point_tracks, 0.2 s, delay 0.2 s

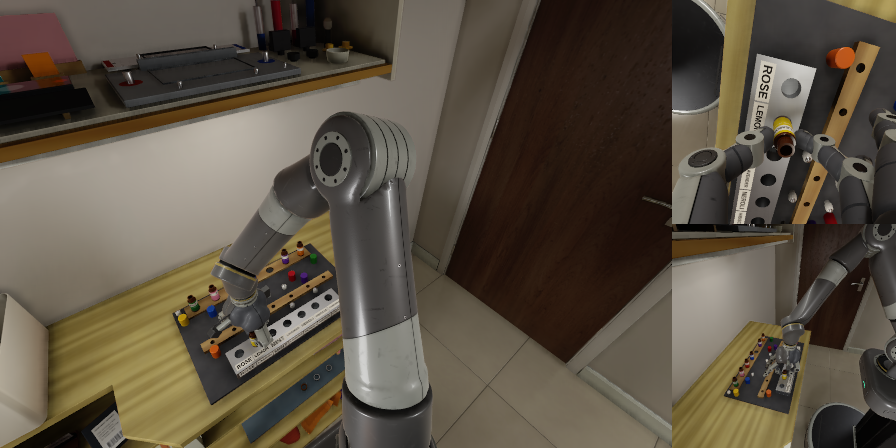R -221 296 825, -6 73 68, -74 -49 46, 18, tips 0 -21 176, 30 99 175, 0 20 178, -30 96 176. Base. Camera 841, 0 -76 -64
0: (246.8, 308.9, 0.744)
1: (257.2, 337.9, 0.816)
2: (248.5, 328.7, 0.833)
3: (0.000, -0.021, 0.176)
4: (0.030, 0.099, 0.175)
5: (0.000, 0.020, 0.178)
6: (-0.030, 0.096, 0.176)
base: (0.000, 0.000, 0.000)

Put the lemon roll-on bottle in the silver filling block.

0: (247.7, 312.1, 0.752)
1: (256.1, 338.7, 0.828)
2: (250.8, 333.1, 0.839)
3: (0.000, -0.012, 0.173)
4: (0.030, 0.100, 0.174)
5: (0.000, 0.005, 0.173)
